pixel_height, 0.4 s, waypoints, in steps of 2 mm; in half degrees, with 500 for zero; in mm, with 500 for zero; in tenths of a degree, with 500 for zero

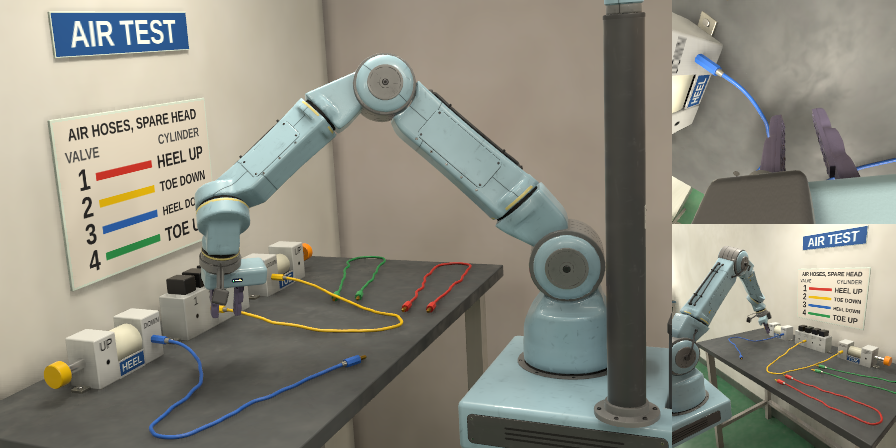R -233 427 1447, -16 95 28, 94 6 35, 27. Base. Camera 1346, -1 20 98, 100 7 0

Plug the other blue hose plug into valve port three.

R260309460500553497500 B500500500
